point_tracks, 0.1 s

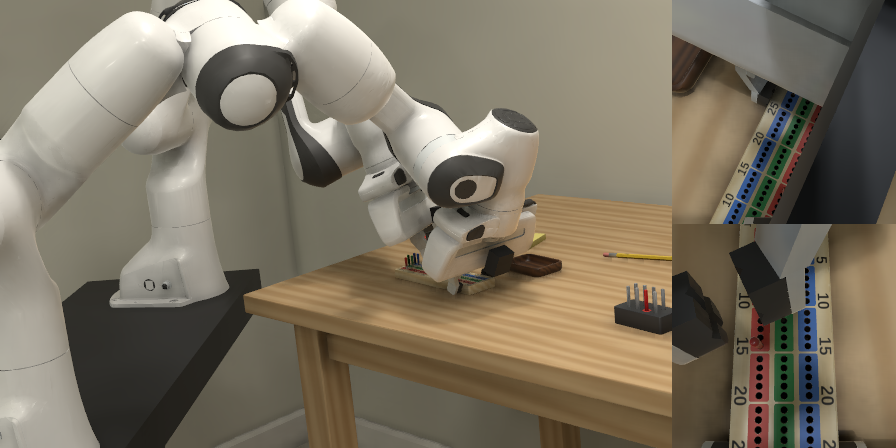R 209 85 1724, -15 82 55, 80 -23 56, 55. L 149 38 1761, 41 91 5, -46 25 -85, 12. Camera 501, -11 -97 -22
0: (488.3, 213.9, 1.658)
1: (453.0, 284.8, 1.703)
2: (488.4, 272.3, 1.745)
10: (398.4, 177.7, 1.756)
11: (425.5, 250.1, 1.748)
12: (433.5, 244.6, 1.775)

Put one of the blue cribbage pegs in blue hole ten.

0: (487.2, 220.9, 1.660)
1: (453.9, 290.5, 1.707)
2: (484.5, 279.8, 1.743)
10: (398.8, 171.2, 1.771)
11: (422.2, 244.0, 1.758)
12: (433.0, 238.8, 1.783)
